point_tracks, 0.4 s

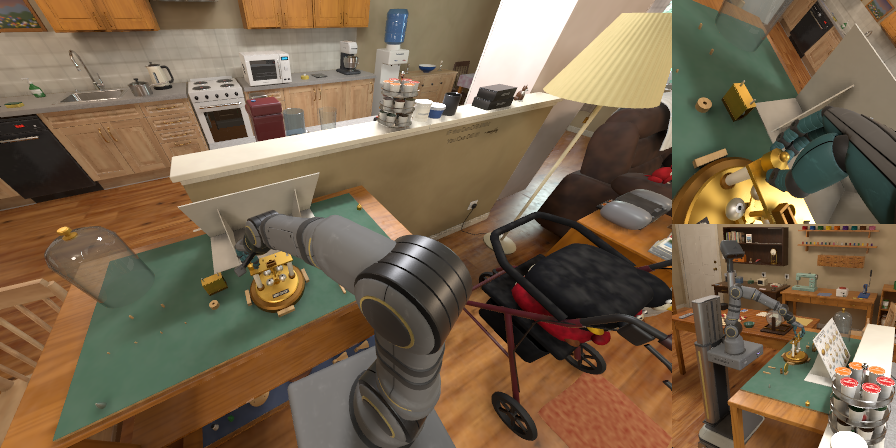R -229 110 612, 0 73 68, -79 -42 45, 13, tips 10 28 103, 21 54 105, 5 53 104. Base. Camera 660, 0 -73 -68
0: (238.5, 232.4, 0.531)
1: (255.2, 266.5, 0.605)
2: (247.7, 260.4, 0.620)
3: (0.010, 0.028, 0.103)
4: (0.021, 0.054, 0.105)
5: (0.005, 0.053, 0.104)
base: (0.000, 0.000, 0.000)

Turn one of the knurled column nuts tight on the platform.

0: (238.1, 232.5, 0.530)
1: (252.7, 265.9, 0.606)
2: (249.5, 261.3, 0.617)
3: (0.020, 0.045, 0.097)
4: (0.018, 0.043, 0.102)
5: (0.005, 0.047, 0.102)
